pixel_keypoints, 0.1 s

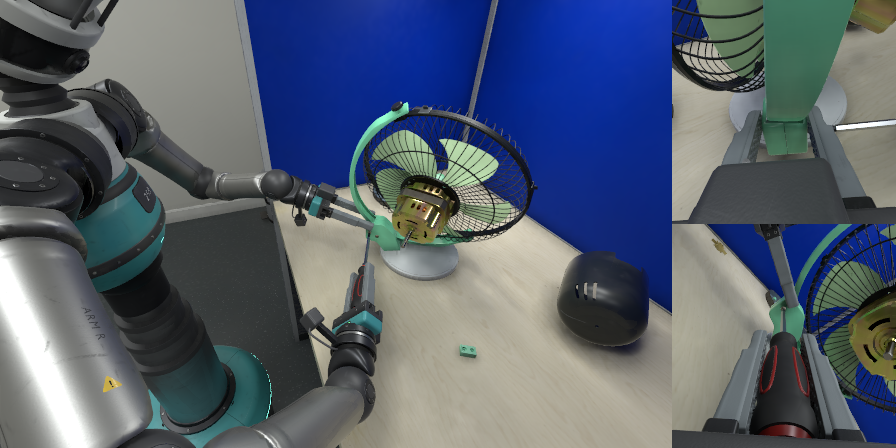R 50 98 599, 14 -58 80, 65 -56 -52, 30. L 77 -10 728, 93 35 6, -16 58 -80, 38. Camera 507, -3 -81 -58

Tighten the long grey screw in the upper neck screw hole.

R520651500524579490528568513 L484466499531502504533485490
